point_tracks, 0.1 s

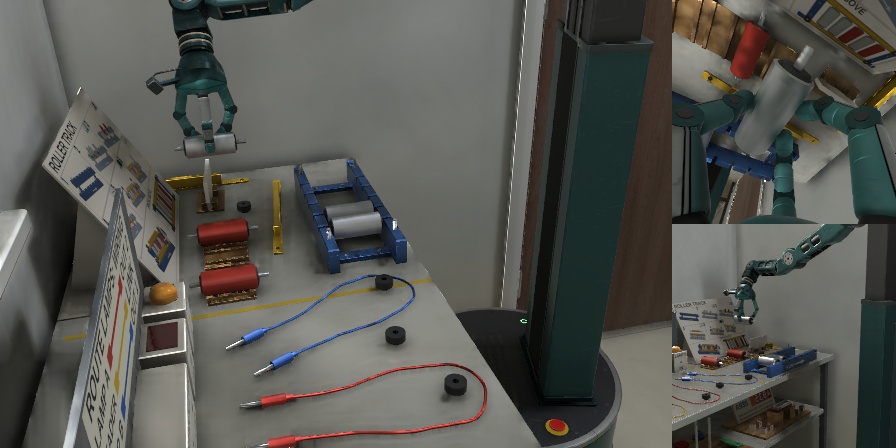R -237 -161 1227, 5 89 46, -21 -44 87, 37, tips 0 -40 153, 18 10 148, -18 10 148. Base. Camera 603, -5 -89 -46
0: (198.8, 73.4, 1.172)
1: (208.7, 142.2, 1.202)
2: (207.4, 132.1, 1.252)
3: (0.000, -0.040, 0.153)
4: (0.018, 0.010, 0.148)
5: (-0.018, 0.010, 0.148)
base: (0.000, 0.000, 0.000)

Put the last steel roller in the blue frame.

0: (203.6, 73.7, 1.173)
1: (210.2, 141.3, 1.210)
2: (209.2, 133.7, 1.246)
3: (0.000, -0.017, 0.146)
4: (0.010, 0.005, 0.144)
5: (-0.009, 0.005, 0.144)
